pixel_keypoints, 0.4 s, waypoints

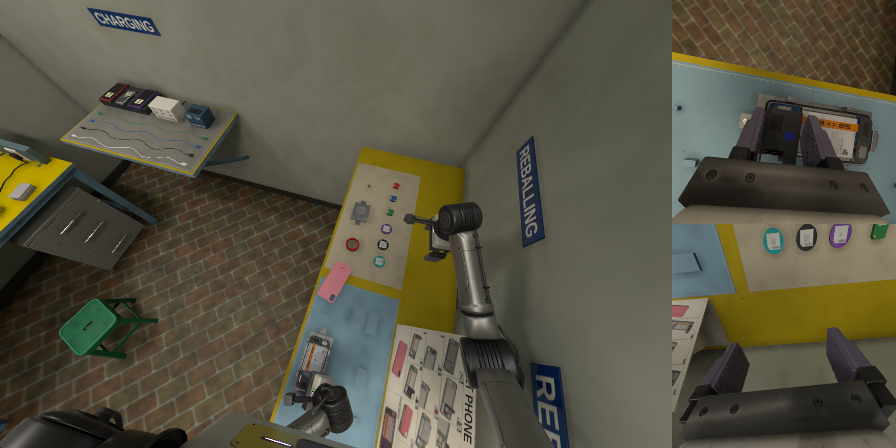R 300 59 705, -1 43 90, 19 -89 42, 94. L -96 515 722, -57 20 80, 28 -86 42, 45. Base. Camera 1799, 0 -44 -90

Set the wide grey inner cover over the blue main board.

R611503500 L486757523470719516465748523 B500500500
